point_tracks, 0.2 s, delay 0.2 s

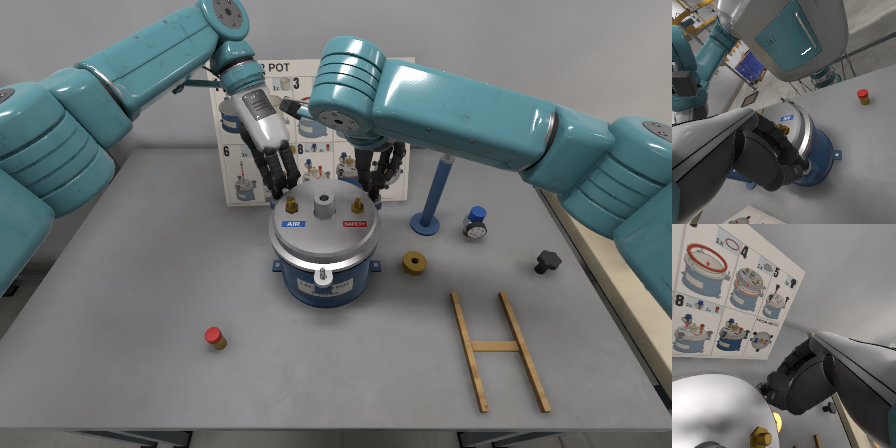R 65 -78 508, -1 64 77, 64 -59 50, 27, tips 14 25 124, 19 68 125, 3 67 125. L -104 -77 508, 1 65 76, -65 -57 49, 27, tips 17 -26 124, 21 -67 125, 4 -68 125. Base. Head 0 50. Camera 1282, 0 -64 -77
0: (383.4, 109.3, 0.416)
1: (365.8, 183.6, 0.496)
2: (382.0, 168.9, 0.520)
3: (0.014, 0.025, 0.124)
4: (0.019, 0.068, 0.125)
5: (0.003, 0.067, 0.125)
10: (257.9, 109.8, 0.416)
11: (264.7, 170.0, 0.519)
12: (280.3, 184.1, 0.496)
13: (0.017, -0.026, 0.124)
14: (0.021, -0.067, 0.125)
15: (0.004, -0.068, 0.125)
base: (0.000, 0.000, 0.000)
head: (-0.002, 0.873)

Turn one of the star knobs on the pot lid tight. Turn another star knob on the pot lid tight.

0: (383.8, 108.0, 0.417)
1: (367.3, 184.1, 0.495)
2: (382.3, 166.6, 0.523)
3: (0.015, 0.022, 0.124)
4: (0.019, 0.071, 0.125)
5: (0.004, 0.070, 0.125)
10: (259.8, 109.3, 0.416)
11: (263.7, 169.5, 0.519)
12: (283.7, 183.7, 0.496)
13: (0.018, -0.023, 0.124)
14: (0.020, -0.071, 0.125)
15: (0.004, -0.071, 0.125)
